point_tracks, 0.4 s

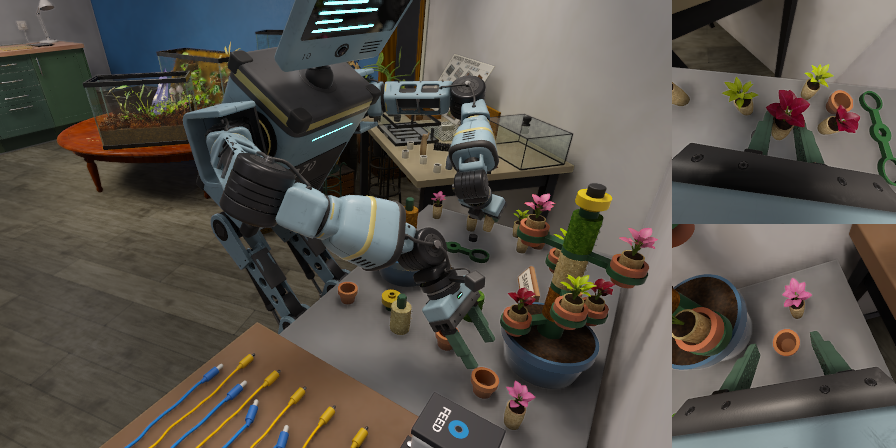R 259 225 741, 51 86 2, -63 39 -67, 69. L 444 -25 1176, 52 35 78, 70 35 -62, 28. Base. Camera 1373, -2 -86 -50
0: (444.3, 290.6, 0.738)
1: (487.2, 333.1, 0.770)
2: (467.5, 362.4, 0.711)
10: (478.9, 197.7, 1.083)
11: (496.9, 217.2, 1.161)
12: (481.4, 211.5, 1.191)
base: (0.000, 0.000, 0.000)

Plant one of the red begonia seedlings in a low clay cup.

0: (444.3, 290.5, 0.738)
1: (487.2, 333.1, 0.770)
2: (467.5, 362.3, 0.711)
10: (469.3, 188.5, 1.079)
11: (491.2, 215.8, 1.138)
12: (478.6, 208.7, 1.174)
